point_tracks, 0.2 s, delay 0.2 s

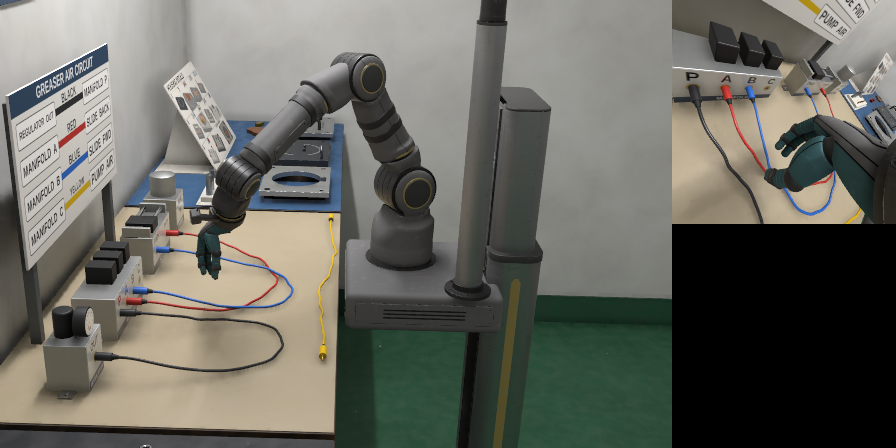R -236 89 1535, -2 98 18, -49 -16 86, 26, tips 12 20 104, 20 59 105, 5 59 105. Base. Camera 1558, 3 -93 -35
0: (209.3, 207.1, 1.514)
1: (214.3, 272.7, 1.515)
2: (205.6, 267.4, 1.555)
3: (0.012, 0.020, 0.104)
4: (0.020, 0.059, 0.105)
5: (0.005, 0.059, 0.105)
base: (0.000, 0.000, 0.000)

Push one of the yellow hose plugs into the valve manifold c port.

0: (239.8, 216.2, 1.476)
1: (250.2, 281.9, 1.490)
2: (233.1, 276.9, 1.520)
3: (0.013, 0.020, 0.104)
